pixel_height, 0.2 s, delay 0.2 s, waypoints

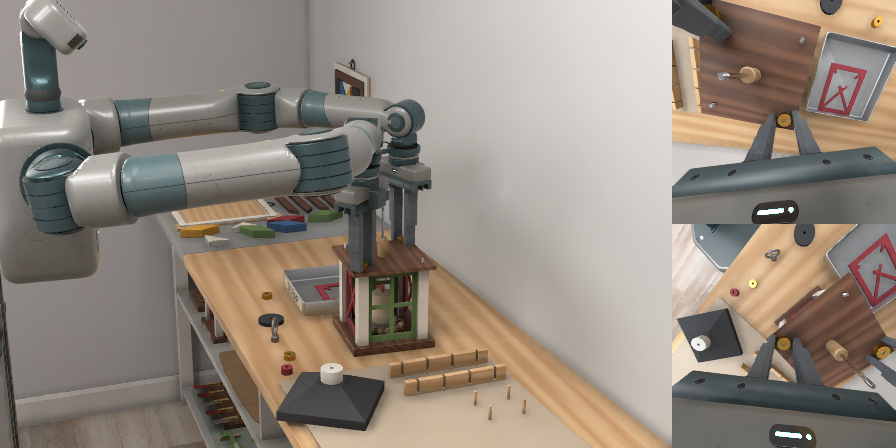R 48 723 1943, 0 100 0, 55 0 83, 32. L 138 723 2099, 1 100 1, -57 0 82, 32. Base. Camera 918, 0 31 95, 100 1 0

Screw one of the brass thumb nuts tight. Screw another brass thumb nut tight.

R361261195500428500501 L402236195499428499501 B500500500
